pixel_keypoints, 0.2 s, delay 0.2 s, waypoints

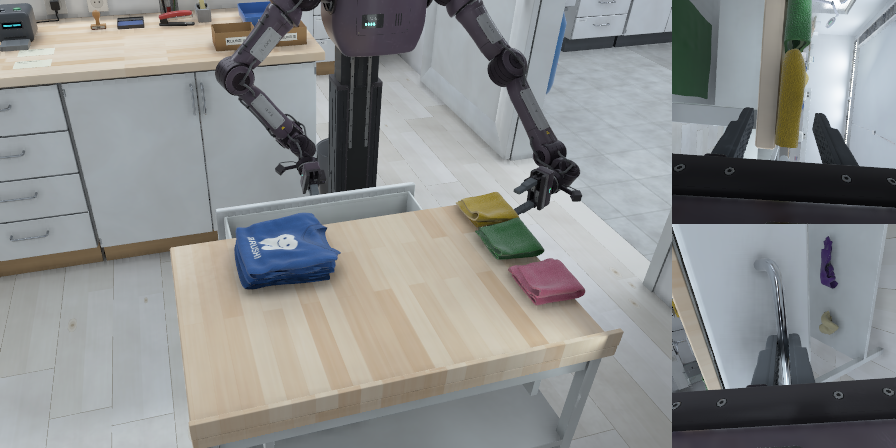R -55 -56 1866, 23 88 -40, -15 44 88, 10. L 497 -62 1699, -79 40 -47, -7 -81 -58, 60. Base. Camera 1713, 2 -82 -56

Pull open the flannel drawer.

R471417506480465508479470504 L707440500681446500678483500 B500501500
